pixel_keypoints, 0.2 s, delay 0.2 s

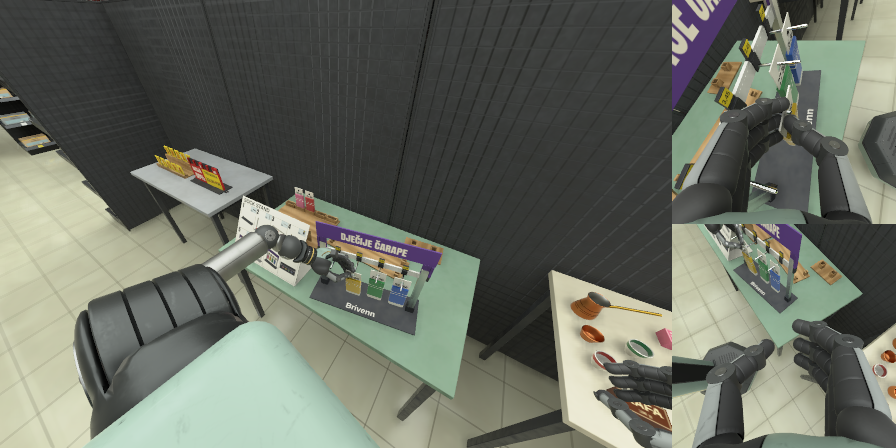R 426 253 336, -26 8 96, 89 -38 27, 21, tips 0 -20 145, 23 18 147, 0 18 146, -23 18 147. L 42 171 801, 81 42 41, -20 86 -47, 0, tips 0 8 145, 23 -3 145, 0 -8 146, -23 -6 146. Base. Head 44 41. Camera 892, 0 -76 -66

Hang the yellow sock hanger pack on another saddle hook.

R905861500772762498789737502t500500500i500500500m500501501r500500500 L486544527512566525513558525t500493497i500504498m500508496r500503499 B500500500
